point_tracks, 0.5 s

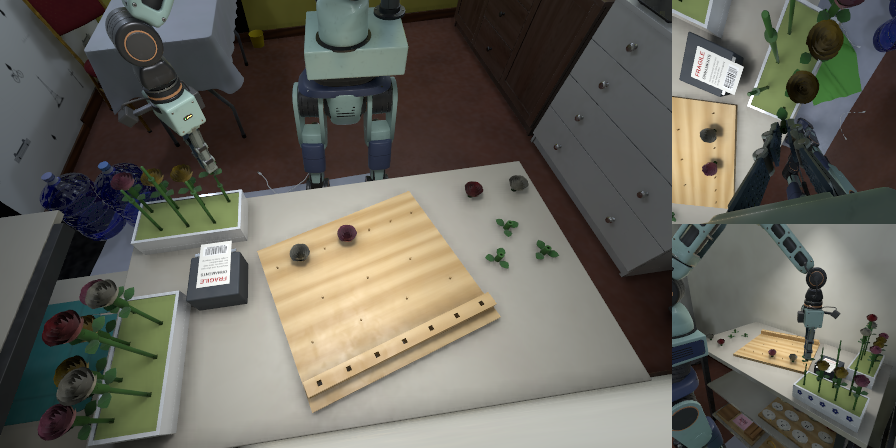R -302 -145 729, 5 53 85, -73 -56 39, 12. Base. Camera 1524, -5 -53 -85
0: (181.4, 119.2, 0.627)
1: (209.3, 164.3, 0.723)
2: (201.5, 157.6, 0.735)
base: (0.000, 0.000, 0.000)

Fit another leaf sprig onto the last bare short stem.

0: (185.1, 125.5, 0.642)
1: (212.0, 168.8, 0.737)
2: (204.4, 162.4, 0.749)
